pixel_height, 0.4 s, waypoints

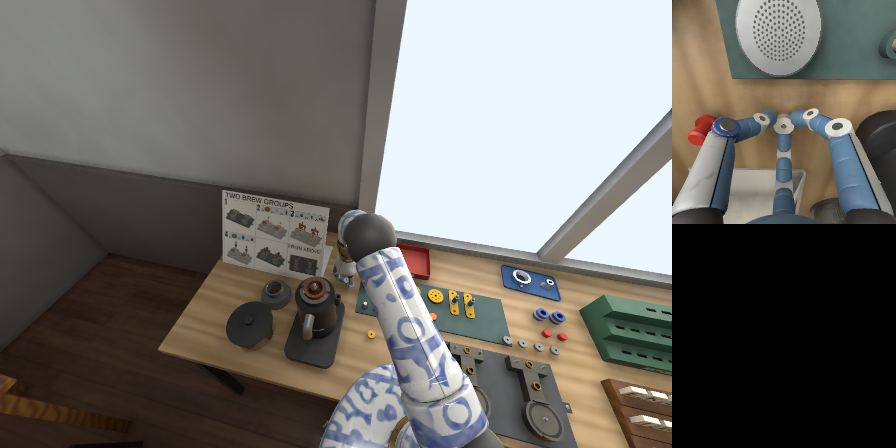R 42 831 514, 1 100 0, -68 1 -73, 19, tips 0 -17 146, 15 9 146, -15 9 146. Base. Camera 846, 0 71 70, 100 0 0

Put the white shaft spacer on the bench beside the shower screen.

R346279014500498500501t500499500i501500500m499500500 B500500500
